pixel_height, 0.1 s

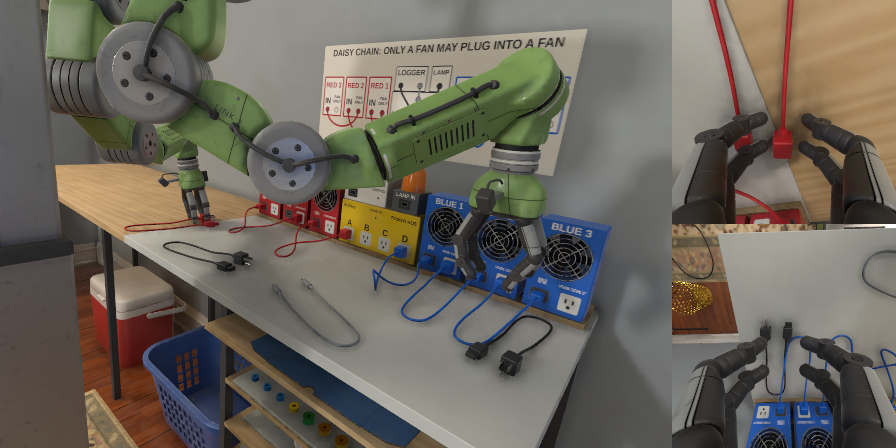R 248 190 524, 6 100 6, -76 0 65, 36, tips 18 -26 146, 18 26 147, -18 26 147, -18 -26 146. L -402 322 1168, 15 98 10, -54 0 84, 37, tips 18 26 147, 18 -26 146, -18 -26 147, -18 25 146. Base. Camera 344, 2 26 97, 100 -9 0

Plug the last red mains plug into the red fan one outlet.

R493271154500500500501t500499500i500500500m500500500r500500500 L197216019500500500500t500500500i500501500m500501500r500500500 B500500500
